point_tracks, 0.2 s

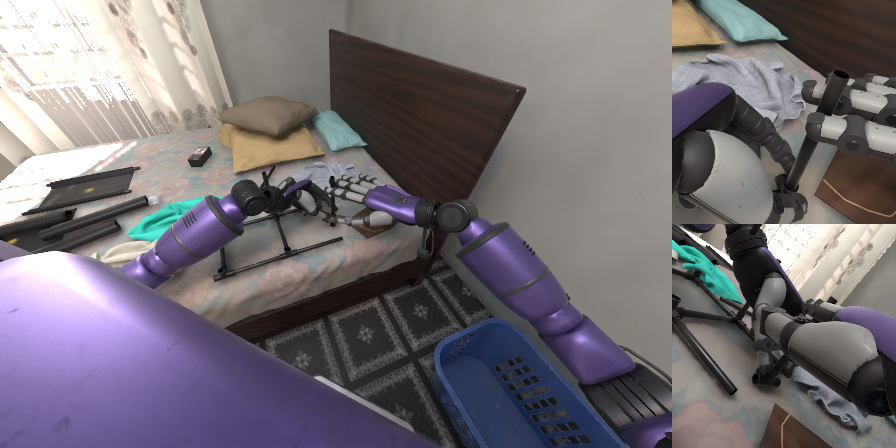R 95 6 841, -36 41 84, -69 -72 6, 86, tips 120 153 151, 60 256 163, 10 275 171, -40 258 165, -86 217 143. L -21 -45 903, 73 50 46, 0 68 -73, 12, tips 26 -54 218, 37 -108 220, 3 -77 130, -17 -70 116, -37 -69 104. Camera 671, -1 -69 -72
0: (376.8, 209.9, 0.741)
1: (370.2, 234.9, 0.838)
2: (350.5, 214.6, 0.844)
3: (0.120, 0.153, 0.151)
4: (0.060, 0.256, 0.163)
5: (0.010, 0.275, 0.171)
6: (-0.040, 0.258, 0.165)
7: (-0.086, 0.217, 0.143)
10: (306.2, 195.1, 0.848)
11: (329.7, 214.3, 0.892)
12: (329.8, 209.2, 0.915)
13: (0.026, -0.054, 0.218)
14: (0.037, -0.108, 0.220)
15: (0.003, -0.077, 0.130)
16: (-0.017, -0.070, 0.116)
17: (-0.037, -0.069, 0.104)

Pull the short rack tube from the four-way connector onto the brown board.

0: (371.2, 207.5, 0.749)
1: (365.2, 232.1, 0.847)
2: (345.8, 211.9, 0.853)
3: (0.120, 0.154, 0.151)
5: (0.010, 0.276, 0.170)
6: (-0.040, 0.259, 0.163)
10: (306.6, 197.5, 0.856)
11: (329.9, 216.4, 0.899)
12: (330.0, 211.1, 0.923)
13: (0.026, -0.055, 0.218)
14: (0.036, -0.110, 0.220)
